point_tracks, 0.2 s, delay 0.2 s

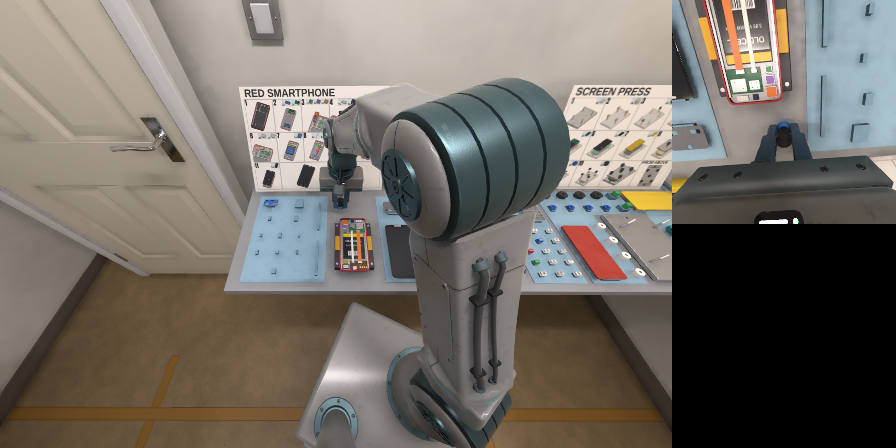R 13 -61 665, 0 58 81, -100 0 0, 19. Base. Head 26 55. Camera 552, 0 -57 -82
0: (340.4, 171.5, 0.567)
1: (346.0, 202.5, 0.665)
2: (332.9, 202.5, 0.665)
base: (0.000, 0.000, 0.000)
head: (0.452, 0.959)

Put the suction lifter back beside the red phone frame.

0: (337.6, 179.2, 0.593)
1: (340.3, 207.7, 0.692)
2: (333.9, 207.7, 0.691)
